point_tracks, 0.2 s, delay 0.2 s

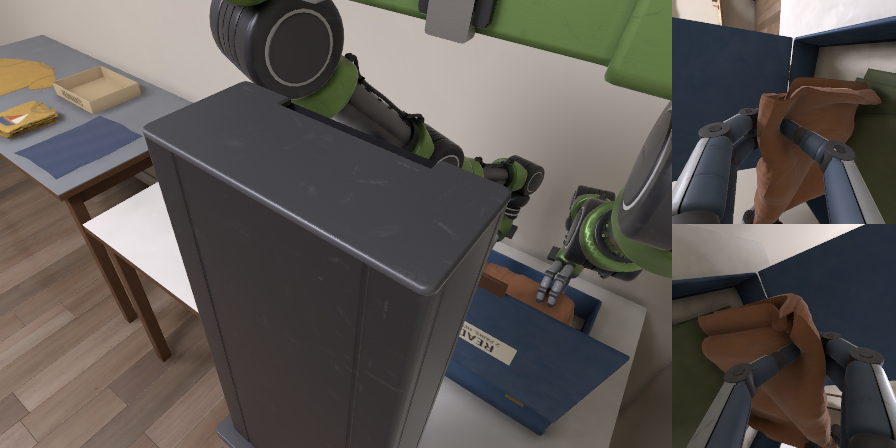R 458 172 958, -56 79 -24, -42 -52 -74, 3, tips 0 9 139, 12 29 146, -12 29 146. L 321 100 1034, -54 83 -16, 30 37 88, 3, tips 0 3 143, 12 -19 147, -12 -16 147. Base. Camera 965, 2 -74 -67
0: (570.9, 257.7, 0.987)
1: (547.3, 304.9, 0.966)
2: (546.6, 300.7, 0.949)
3: (0.000, 0.009, 0.139)
4: (0.012, 0.029, 0.146)
5: (-0.012, 0.029, 0.146)
10: (497.4, 223.3, 1.053)
11: (472.8, 267.2, 1.044)
12: (472.5, 264.4, 1.024)
13: (0.000, 0.003, 0.143)
14: (0.012, -0.019, 0.147)
15: (-0.012, -0.016, 0.147)
base: (0.000, 0.000, 0.000)

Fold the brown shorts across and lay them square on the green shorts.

0: (568.1, 262.5, 0.995)
1: (544.3, 309.6, 0.978)
2: (543.4, 306.5, 0.963)
3: (0.000, 0.019, 0.133)
4: (0.012, 0.013, 0.142)
5: (-0.012, 0.014, 0.141)
10: (494.9, 227.7, 1.062)
11: (470.8, 271.7, 1.057)
12: (470.3, 269.7, 1.039)
13: (0.000, -0.015, 0.132)
14: (0.012, 0.000, 0.139)
15: (-0.012, 0.003, 0.139)
